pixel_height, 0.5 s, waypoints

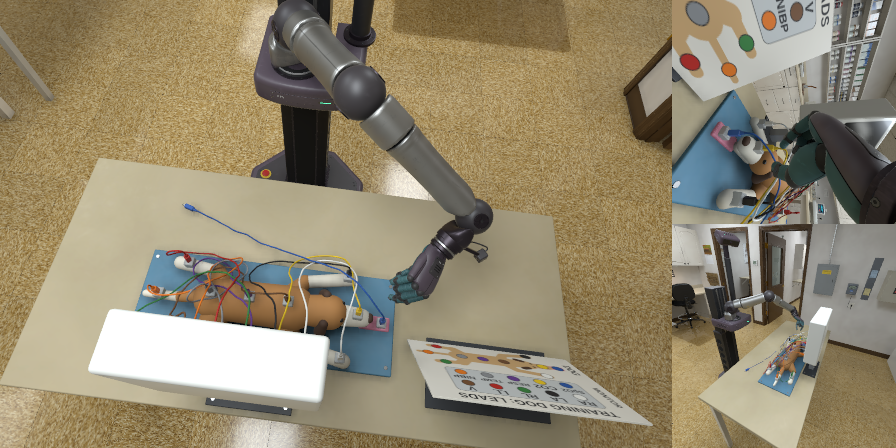R 183 915 285, -68 73 -1, -17 -18 -97, 12, tips 15 28 124, 15 66 126, 6 43 74, -10 40 66, -22 39 60. Base. Camera 1079, 5 90 44, 100 -5 0

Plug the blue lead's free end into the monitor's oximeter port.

R344254203471566469499t500500500i500500500m500500500r500500500l500500500 B500500500
